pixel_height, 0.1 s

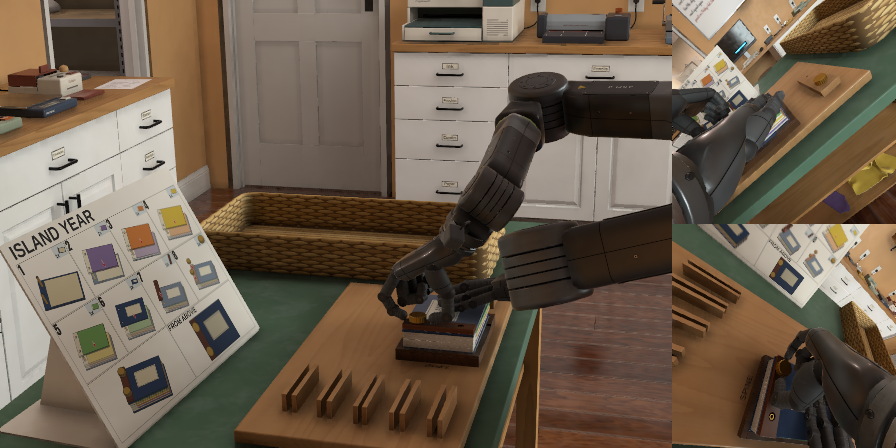R 104 597 1433, 1 100 0, -90 0 43, 20, tips 16 22 107, 18 70 108, 6 44 66, -10 42 58, -22 41 52. L 239 646 1497, -25 96 13, 84 28 -46, 30, tips 55 -104 75, 26 -143 97, 4 -153 100, -18 -145 98, -39 -121 88. Base. Camera 667, -1 29 96, 100 3 0

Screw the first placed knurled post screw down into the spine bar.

R416321070499440500499t500501499i500501499m500499507r500499506l501499503 L503334020500500499499t500500500i500501501m499500500r500500499l499498497 B500500500
